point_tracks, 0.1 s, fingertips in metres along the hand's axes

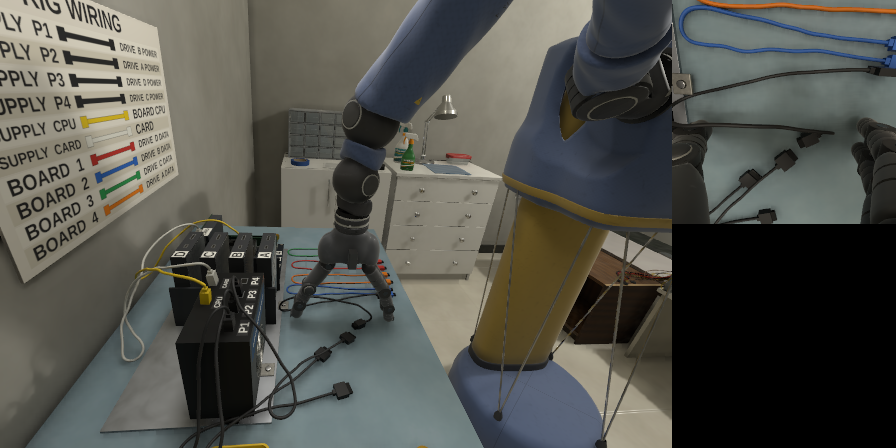R 14 167 598, -7 91 41, 99 2 12, 152, tips 0 -92 177, 15 91 178, -15 90 178. Base. Camera 1231, 7 -91 -41
0: (347.3, 254.7, 0.549)
1: (298.6, 307.4, 0.588)
2: (384.2, 306.6, 0.608)
3 thumb: (0.000, -0.092, 0.177)
4 index: (0.015, 0.091, 0.178)
5 middle: (-0.015, 0.090, 0.178)
base: (0.000, 0.000, 0.000)

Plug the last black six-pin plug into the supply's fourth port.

0: (347.4, 254.6, 0.549)
1: (298.7, 307.3, 0.588)
2: (384.2, 306.5, 0.608)
5 middle: (-0.015, 0.091, 0.178)
